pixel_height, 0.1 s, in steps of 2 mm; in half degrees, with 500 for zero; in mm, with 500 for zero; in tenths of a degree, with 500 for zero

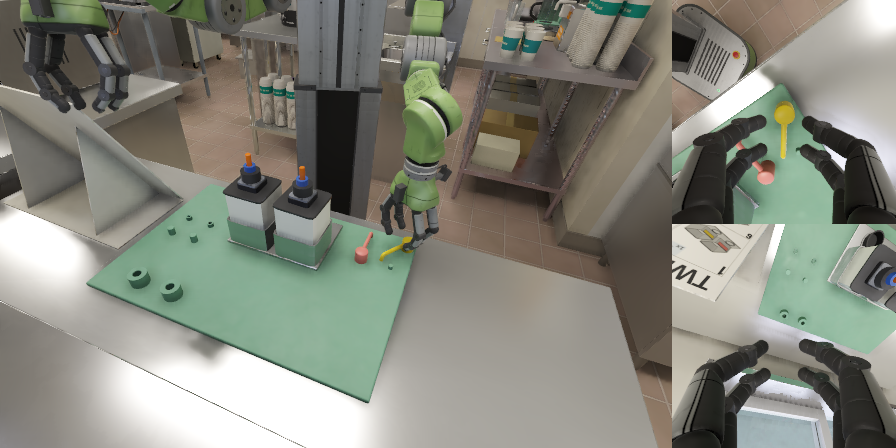R -362 199 504, 2 96 -28, 100 0 4, 33, tips 18 -24 147, 18 25 147, -18 24 146, -18 -24 147. L 163 467 531, 0 100 0, 55 0 -84, 39, tips 18 27 147, 18 -28 147, -18 -27 147, -18 27 147. Base. Camera 1353, 3 64 77, 100 -4 0

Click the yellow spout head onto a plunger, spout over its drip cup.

R087100577500500500499t500501500i500501500m500500500r500500500 L403239434500501499499t500500500i500500500m500500500r500500500 B500500500
